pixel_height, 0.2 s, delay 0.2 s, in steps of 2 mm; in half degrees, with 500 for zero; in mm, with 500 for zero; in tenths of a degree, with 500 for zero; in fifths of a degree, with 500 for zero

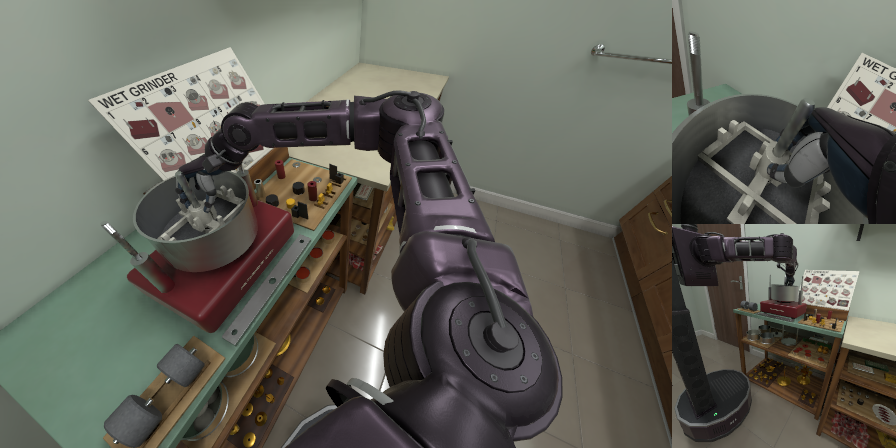R -279 363 379, -20 94 -28, -94 -10 33, 23, tips 13 20 104, 19 58 105, 6 55 106, -9 36 47, -18 35 43. Base. Head -49 48. Camera 1386, 0 74 67, 100 0 0

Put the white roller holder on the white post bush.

R199206508500500500485t501515496i500491497m500495498r500500500l501499501
